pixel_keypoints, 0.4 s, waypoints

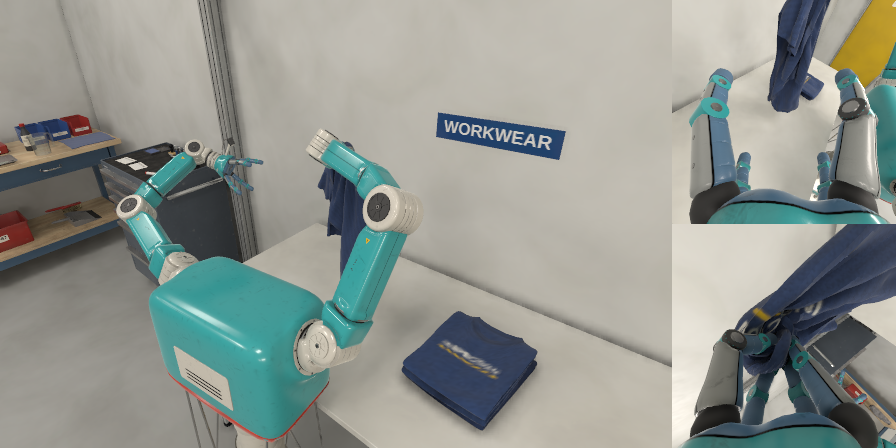R 3 -201 1226, 15 -5 99, -94 30 16, 7, tips 0 -19 120, 10 0 129, 0 2 126, -6 0 122. L -301 -164 1438, 90 42 -9, 13 -47 -87, 126, tips 0 73 123, 73 0 123, 0 -73 123, -73 0 123. Base. Camera 1014, -4 -88 -48

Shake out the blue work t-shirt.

R491357469502358470496360470t500515492i453500464m500460467r530500475 L379403502404396494413435494
